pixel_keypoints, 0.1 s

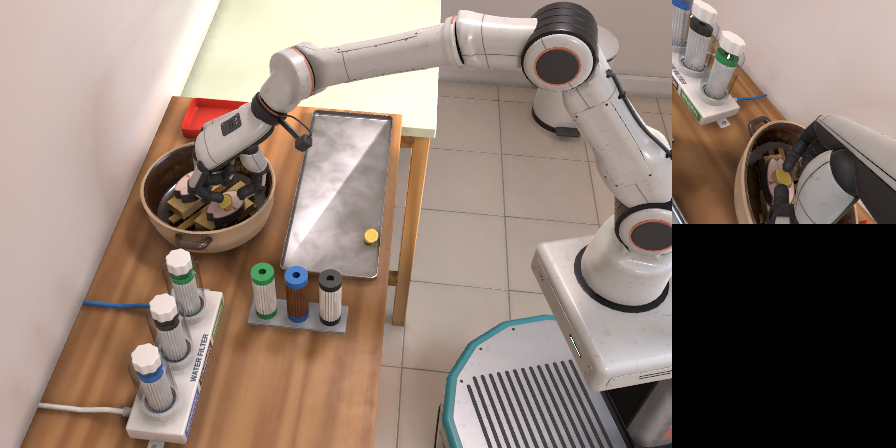R -197 -47 1347, -5 66 75, -97 14 -19, 10, tips 24 44 155, 25 88 157, 9 62 105, -14 58 93, -30 55 84. Base. Camera 1048, 1 -67 -74

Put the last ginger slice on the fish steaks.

R412385491424453493405460489t500499500i500501500m500500498r500500500l501500499 B500500500
